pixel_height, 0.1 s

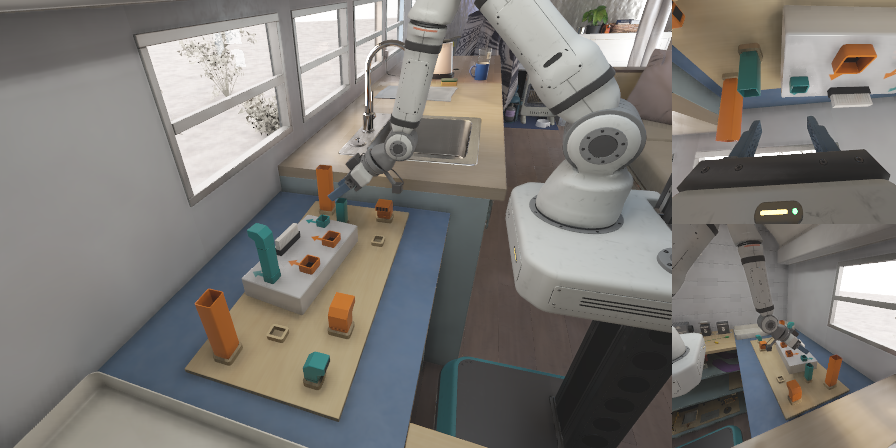R -22 456 868, -70 66 27, -35 0 -94, 65. Camera 628, -3 55 84, 100 6 0

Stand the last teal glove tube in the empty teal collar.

R345192146500498501500
